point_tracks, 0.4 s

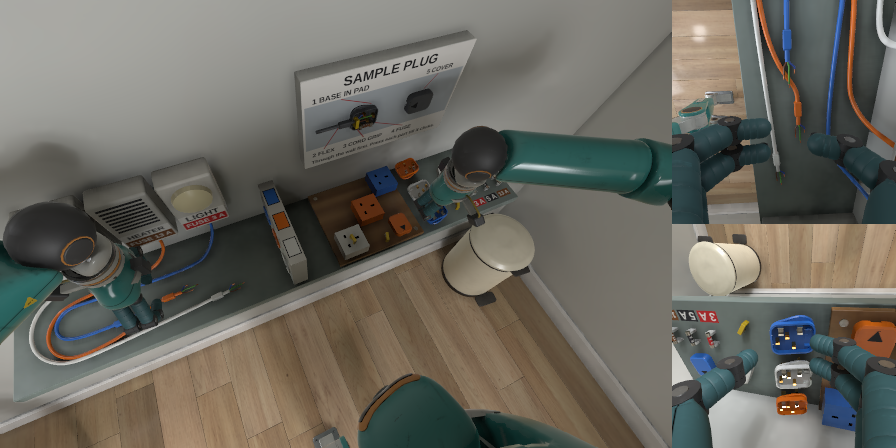R 221 -44 683, 9 23 97, -90 44 -2, 46, tips 0 -32 144, 12 31 146, -12 31 146. L -308 120 542, -8 46 89, -33 -85 41, 29, tips 0 28 130, 12 -18 131, -12 -18 131. Base. Camera 633, 5 -48 -88
0: (455.9, 181.7, 0.566)
1: (454.8, 195.0, 0.683)
2: (426.6, 208.8, 0.682)
3: (0.000, -0.032, 0.144)
4: (0.012, 0.031, 0.146)
5: (-0.012, 0.031, 0.146)
10: (111.1, 272.0, 0.435)
11: (147.9, 282.0, 0.552)
12: (150.8, 309.6, 0.532)
13: (0.000, 0.028, 0.130)
14: (0.012, -0.018, 0.131)
15: (-0.012, -0.018, 0.131)
base: (0.000, 0.000, 0.000)

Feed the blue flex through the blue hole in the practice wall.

0: (456.0, 181.6, 0.566)
1: (457.0, 193.9, 0.683)
2: (424.6, 209.8, 0.682)
3: (0.000, -0.037, 0.145)
4: (0.012, 0.036, 0.146)
5: (-0.012, 0.036, 0.146)
10: (44.0, 298.6, 0.439)
11: (97.2, 306.4, 0.553)
12: (94.5, 329.1, 0.536)
13: (0.000, 0.018, 0.130)
14: (0.012, -0.016, 0.131)
15: (-0.012, -0.015, 0.130)
